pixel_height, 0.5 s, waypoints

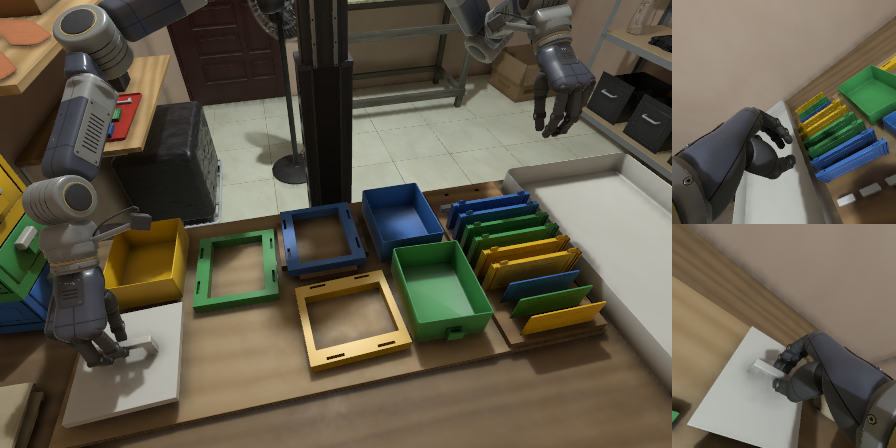R -358 538 280, 4 100 -5, 18 -5 -98, 13, tips 15 32 125, 25 59 126, 6 60 126, -10 43 56, -22 42 51. L 386 366 619, 4 98 -17, -19 18 97, 16, tips 15 -31 125, 24 -62 125, 6 -62 125, -10 -40 66, -22 -39 60. Base. Camera 627, -2 70 71, 100 2 0

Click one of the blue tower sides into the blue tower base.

R113339103500501500522t500490500i499512499m500511500r500498505l500498505 L504170168500499500501t500500499i500500500m500500500r500500499l500500500 B500500500
